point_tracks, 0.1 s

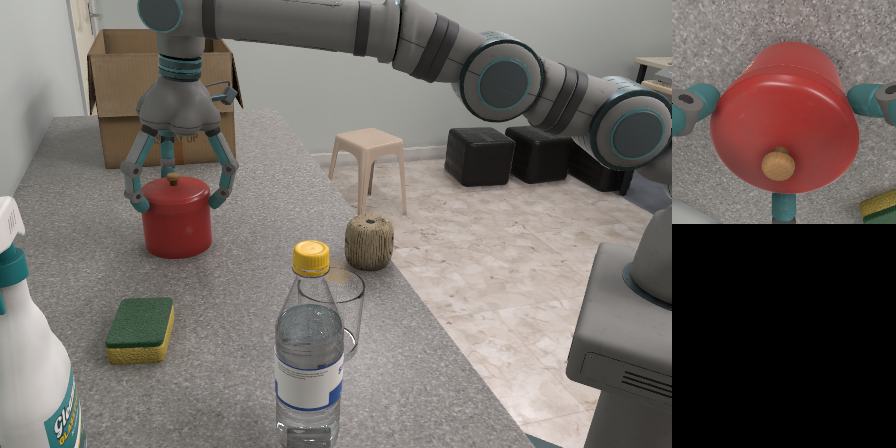R -252 -52 894, -16 88 44, 42 46 -78, 105, tips 0 -62 179, 53 31 179, -55 32 179. Camera 448, 4 -90 -44
0: (177.5, 116.0, 0.841)
1: (167.1, 174.0, 0.943)
2: (183.4, 207.4, 0.845)
3: (0.000, -0.062, 0.179)
4: (0.053, 0.031, 0.179)
5: (-0.055, 0.032, 0.179)

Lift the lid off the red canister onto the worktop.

0: (177.9, 113.3, 0.839)
1: (169.2, 173.1, 0.936)
2: (181.1, 202.8, 0.849)
3: (0.000, -0.042, 0.175)
4: (0.028, 0.016, 0.173)
5: (-0.029, 0.017, 0.173)
